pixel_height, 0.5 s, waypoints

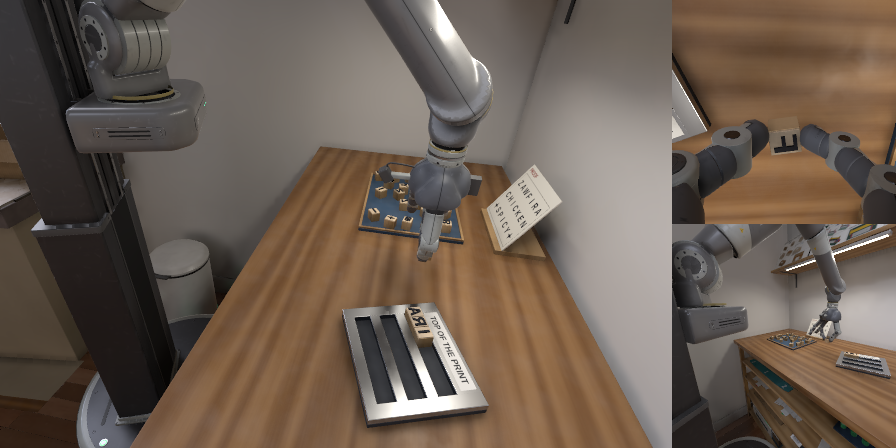R 187 390 573, 1 100 9, 21 -9 97, 23, tips 0 -24 176, 30 111 167, 0 22 178, -30 111 168. Base. Camera 484, 3 53 85, 100 -5 0

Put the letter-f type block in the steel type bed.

R429280094502592499485t500503499i500500500m500496498r500506495 B500500500
